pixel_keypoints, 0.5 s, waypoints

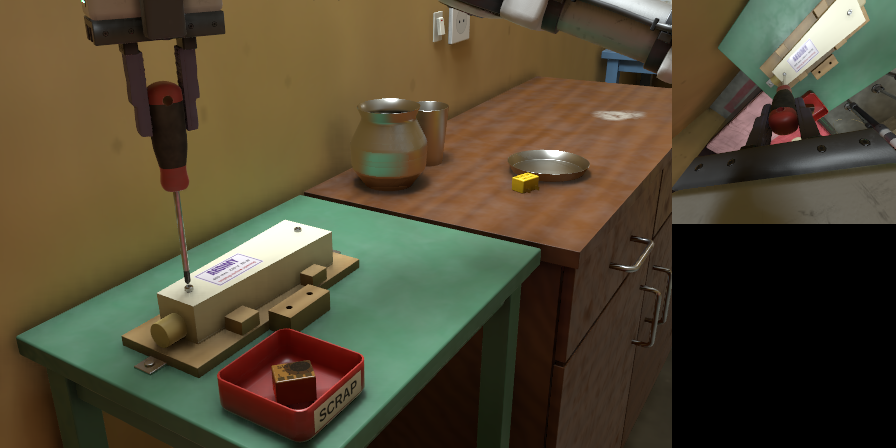R -154 -96 659, 3 92 39, 90 -19 39, 31. Base. Camera 1179, -3 -92 -39

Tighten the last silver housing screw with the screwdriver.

R315154508311363506354352507
